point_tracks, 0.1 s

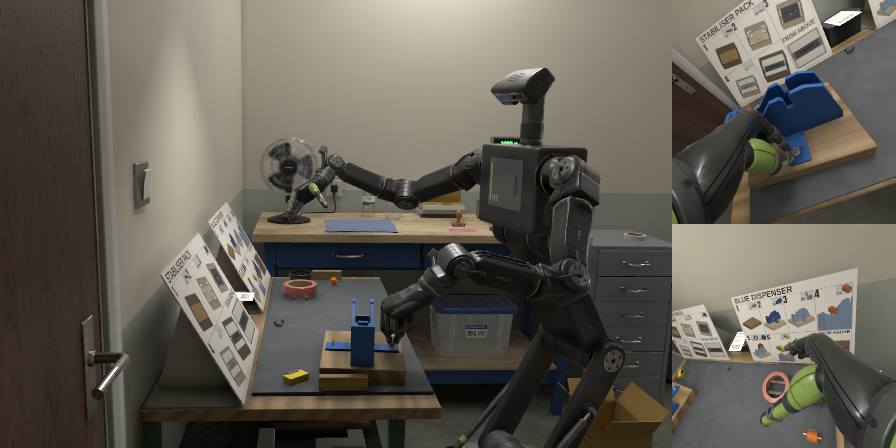R -93 -49 2003, 12 72 -68, -98 20 4, 96, tips 15 -12 123, 21 106 124, 4 106 125, -13 107 122, -28 104 102. L 127 252 1378, -11 94 32, 99 8 13, 0, tips 16 -40 125, 16 -54 126, 6 -44 66, -10 -42 59, -22 -40 54. Base. Camera 556, 2 -99 -17
0: (302.9, 182.5, 2.085)
1: (323.7, 204.1, 2.001)
2: (288.5, 211.3, 2.006)
3: (0.015, -0.012, 0.123)
4: (0.021, 0.106, 0.124)
5: (0.004, 0.106, 0.125)
6: (-0.013, 0.107, 0.122)
7: (-0.028, 0.104, 0.102)
10: (400.2, 287.6, 1.340)
11: (396.7, 337.1, 1.380)
12: (387.8, 336.6, 1.377)
13: (0.016, -0.040, 0.125)
14: (0.016, -0.054, 0.126)
15: (0.006, -0.044, 0.066)
16: (-0.010, -0.042, 0.059)
17: (-0.022, -0.040, 0.054)
base: (0.000, 0.000, 0.000)

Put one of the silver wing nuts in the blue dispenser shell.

10: (400.1, 287.9, 1.340)
11: (396.7, 337.3, 1.379)
12: (387.8, 336.9, 1.377)
13: (0.016, -0.037, 0.125)
14: (0.016, -0.057, 0.126)
15: (0.006, -0.044, 0.067)
16: (-0.010, -0.041, 0.060)
17: (-0.021, -0.040, 0.054)
